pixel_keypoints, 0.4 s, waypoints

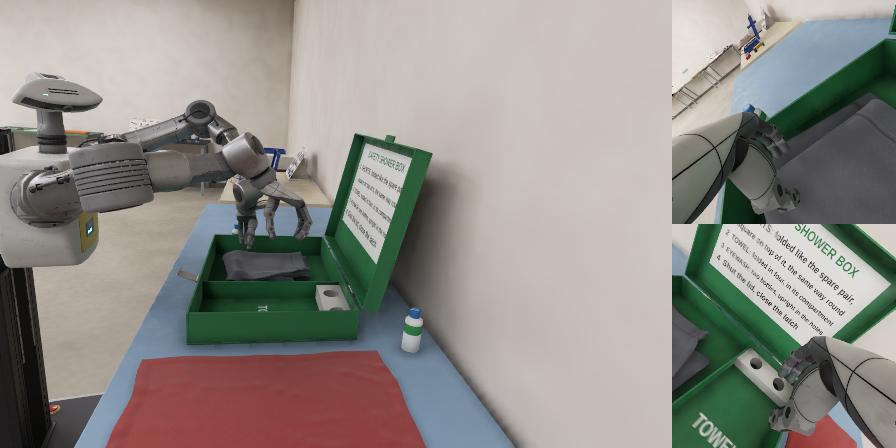R -131 26 1026, -8 96 26, 94 -1 35, 49, tips 13 18 134, 25 83 136, 7 83 135, -11 84 132. L -308 73 1419, -6 98 19, 25 20 -95, 53, tips 13 -16 134, 25 -85 135, 7 -86 135, -12 -86 131. Base. Camera 557, 8 -96 -26

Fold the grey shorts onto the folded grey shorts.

R451445500434514499463513501t500500500i500500500m500500500r500500500 L414498508414552504412542511t500500500i500500500m500501500r500500500 B500500500
